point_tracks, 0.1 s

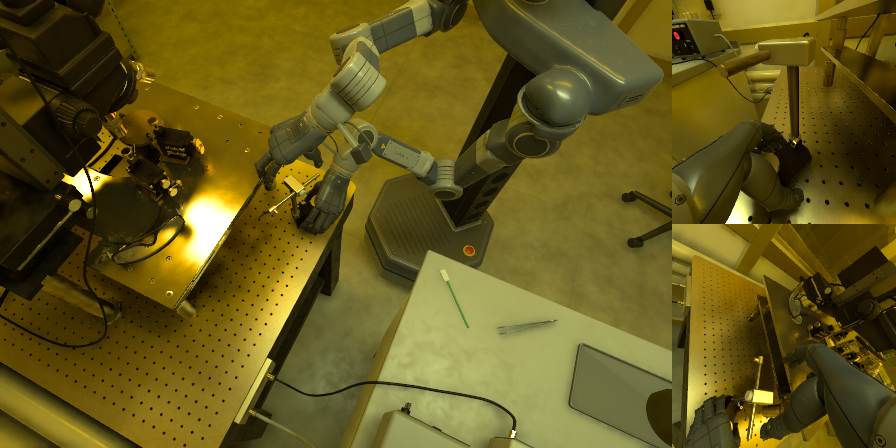R -86 -106 773, -10 32 94, -93 31 -20, 92, tips 15 -7 124, 24 101 125, 6 100 125, -10 40 66, -22 39 59. L -74 -30 986, -55 42 72, 4 -85 52, 67, tips 15 -6 124, 21 -88 125, 4 -88 125, -13 -88 121, -28 -90 109. Camera 1665, 2 -46 -89
0: (291.3, 138.3, 0.660)
1: (318.1, 162.0, 0.785)
2: (264.7, 177.8, 0.762)
3: (0.015, -0.007, 0.124)
4: (0.024, 0.101, 0.125)
5: (0.006, 0.100, 0.125)
6: (-0.010, 0.040, 0.066)
7: (-0.022, 0.039, 0.059)
10: (331.5, 188.6, 0.899)
11: (307.3, 197.4, 1.009)
12: (304.5, 226.1, 0.963)
13: (0.015, -0.006, 0.124)
14: (0.021, -0.088, 0.125)
15: (0.004, -0.088, 0.125)
16: (-0.013, -0.088, 0.121)
17: (-0.028, -0.090, 0.109)

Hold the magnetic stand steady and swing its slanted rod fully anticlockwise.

0: (292.4, 145.1, 0.675)
1: (318.5, 167.3, 0.800)
2: (266.2, 182.9, 0.777)
3: (0.015, -0.006, 0.124)
7: (-0.021, 0.039, 0.060)
10: (331.5, 188.7, 0.899)
11: (307.2, 198.8, 1.007)
12: (304.7, 224.7, 0.965)
13: (0.015, -0.011, 0.124)
14: (0.021, -0.083, 0.125)
15: (0.004, -0.083, 0.125)
16: (-0.013, -0.083, 0.121)
17: (-0.028, -0.085, 0.109)
